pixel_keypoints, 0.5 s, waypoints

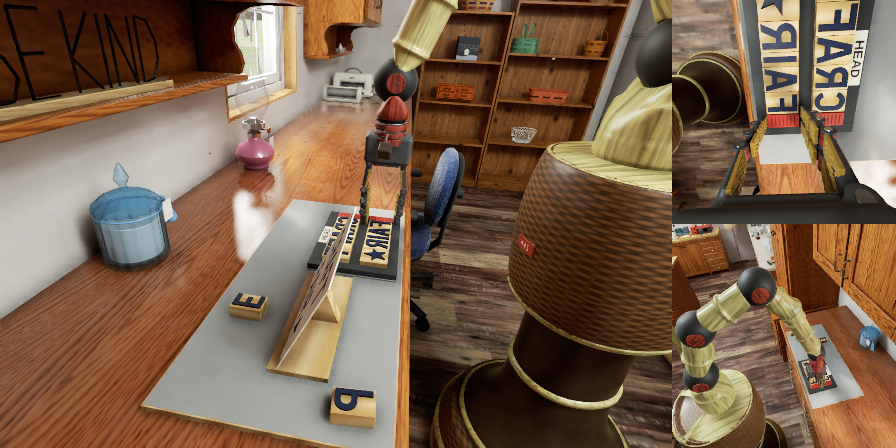R 100 -22 824, -4 89 46, -98 -12 14, 55. Camera 396, 4 -89 -45

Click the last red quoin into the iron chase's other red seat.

R549406500563488499526481501
